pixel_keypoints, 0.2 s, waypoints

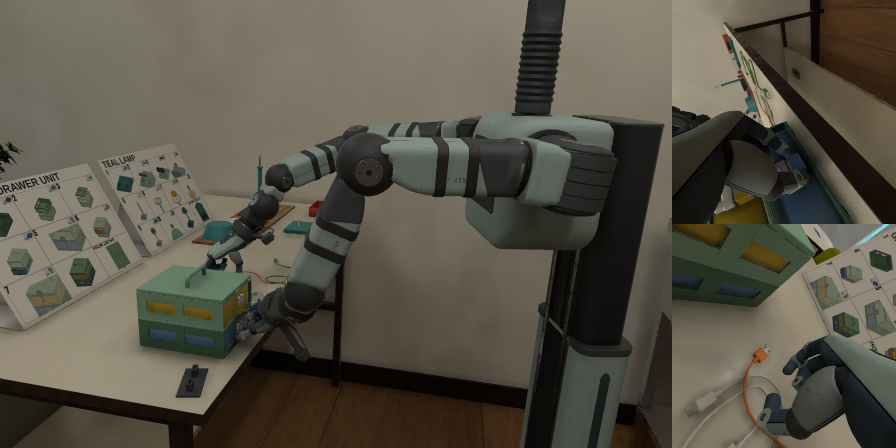R -263 134 1240, -4 96 28, -96 4 -27, 15, tips 14 20 90, 14 59 91, 5 36 63, -8 34 55. L -183 213 1044, -80 54 28, -16 25 -95, 8, tips 12 -23 105, 13 -51 105, 6 -37 56, -9 -36 50. Base. Camera 1323, 4 -96 -27

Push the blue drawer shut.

R379512508387584506374585509t500500500i500500500m500500500r500500500 L453615499404664503407656496t499494498i500505499m500500500r500501500 B500500500
